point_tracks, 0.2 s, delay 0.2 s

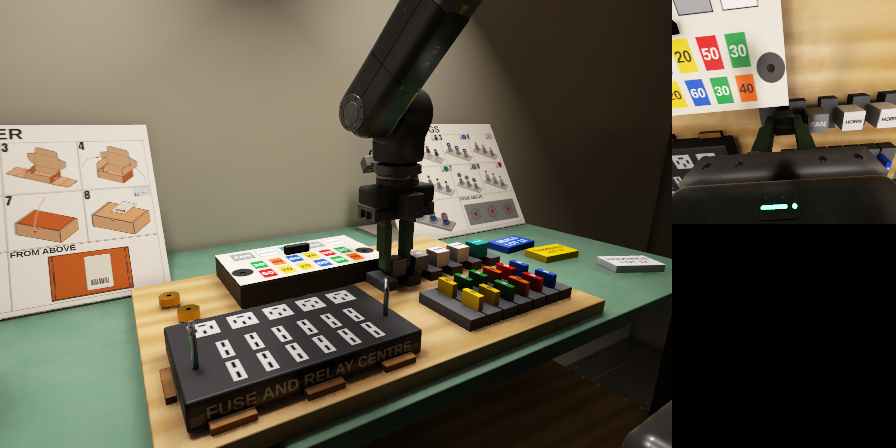R 92 58 628, 0 97 25, 87 -13 47, 27. Camera 270, 0 -97 -25
0: (396.0, 184.0, 0.598)
1: (381.4, 262.1, 0.617)
2: (405.2, 257.1, 0.639)

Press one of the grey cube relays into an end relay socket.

0: (387.5, 159.2, 0.575)
1: (379.9, 239.8, 0.600)
2: (390.6, 237.9, 0.610)
